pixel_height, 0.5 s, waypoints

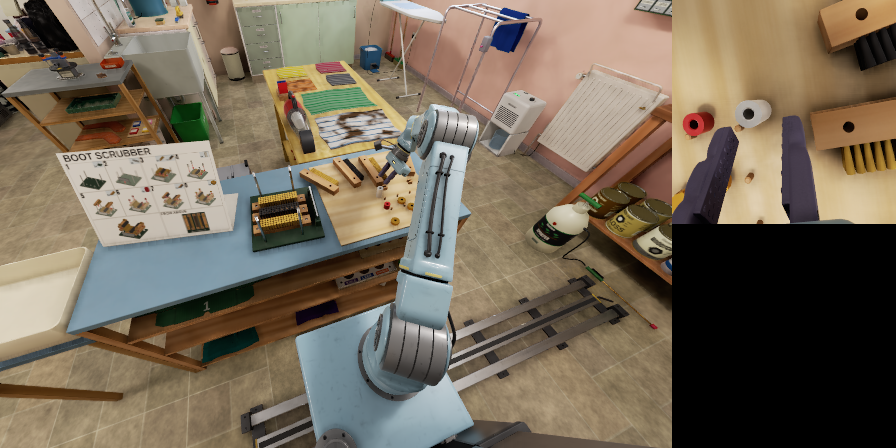R 176 577 696, -52 84 -18, -33 0 94, 34. Base. Head -19 52. Camera 665, 0 78 62, 100 0 0

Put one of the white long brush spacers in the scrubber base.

R378183059499501500500 B500500500
